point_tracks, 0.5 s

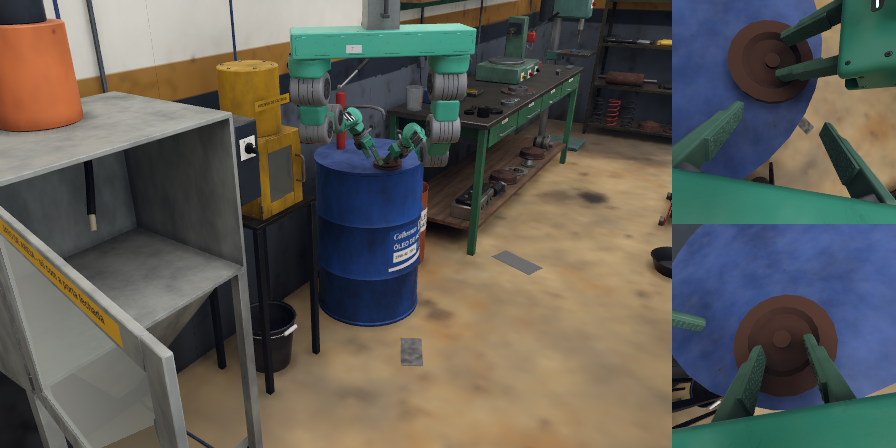R 263 -307 2723, -36 41 84, 85 -24 48, 50. L 180 -308 2652, 46 68 57, 45 38 -81, 104. Base. Camera 914, -1 -90 -43
0: (400.4, 146.8, 2.622)
1: (383.3, 161.0, 2.706)
2: (394.8, 158.4, 2.739)
10: (362.0, 138.5, 2.584)
11: (379.7, 161.7, 2.602)
12: (366.5, 154.3, 2.702)
base: (0.000, 0.000, 0.000)

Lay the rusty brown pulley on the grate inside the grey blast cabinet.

0: (405.8, 146.3, 2.573)
1: (385.1, 162.5, 2.644)
2: (403.0, 158.0, 2.699)
10: (362.1, 138.8, 2.582)
11: (379.8, 162.0, 2.600)
12: (366.6, 154.6, 2.701)
